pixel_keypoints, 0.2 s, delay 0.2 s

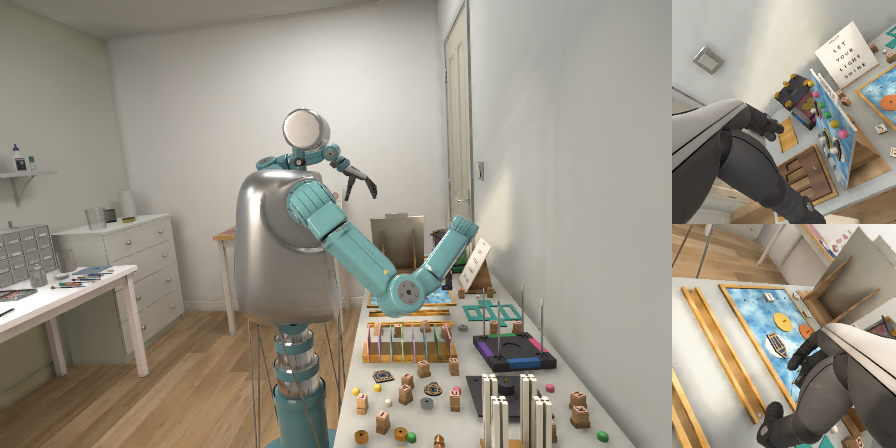R 316 197 1202, 6 98 17, -27 -14 95, 28, tips 16 17 107, 16 77 107, 6 44 74. L 103 -112 1650, 8 98 17, -100 9 -2, 96, tips 15 12 123, 21 -106 124, 4 -106 125. Base. Camera 507, -8 -98 -17

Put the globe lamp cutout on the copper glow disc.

R601550419607616414594607423t500500499i500500500m500500500 L521416500
